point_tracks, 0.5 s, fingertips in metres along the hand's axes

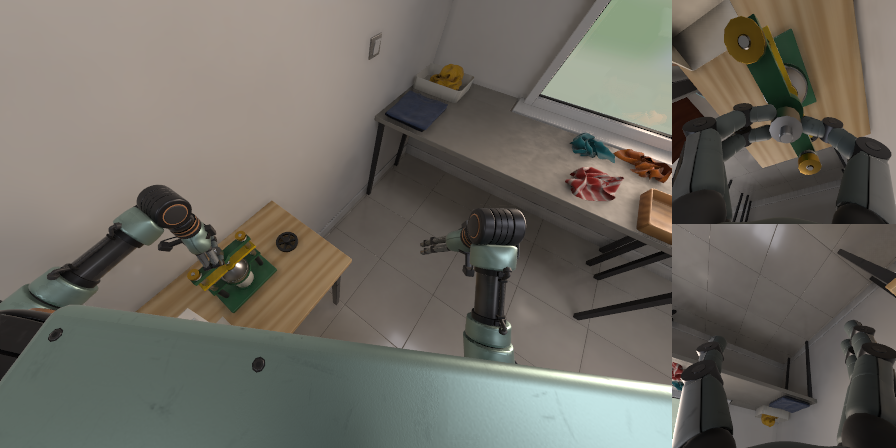R 328 73 638, 15 29 95, -98 -5 17, 126, tips 0 -75 146, 12 74 147, -12 74 147. L -346 90 651, 0 53 85, -39 -78 49, 24, tips 0 24 130, 12 -16 132, -12 -18 130. Base. Camera 842, 0 -53 -85
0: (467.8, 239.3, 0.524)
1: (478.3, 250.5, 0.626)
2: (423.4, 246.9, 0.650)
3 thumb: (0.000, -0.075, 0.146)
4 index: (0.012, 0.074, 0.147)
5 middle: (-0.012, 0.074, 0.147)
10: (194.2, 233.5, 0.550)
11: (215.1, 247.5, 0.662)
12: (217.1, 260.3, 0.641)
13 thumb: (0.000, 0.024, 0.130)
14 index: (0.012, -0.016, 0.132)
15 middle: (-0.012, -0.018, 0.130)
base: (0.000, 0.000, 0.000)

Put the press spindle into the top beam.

0: (467.8, 239.4, 0.524)
1: (478.4, 250.6, 0.625)
2: (423.4, 247.0, 0.650)
10: (193.4, 232.9, 0.550)
11: (218.5, 249.1, 0.659)
12: (212.3, 257.7, 0.644)
13 thumb: (0.000, 0.016, 0.127)
14 index: (0.012, -0.009, 0.128)
15 middle: (-0.012, -0.009, 0.124)
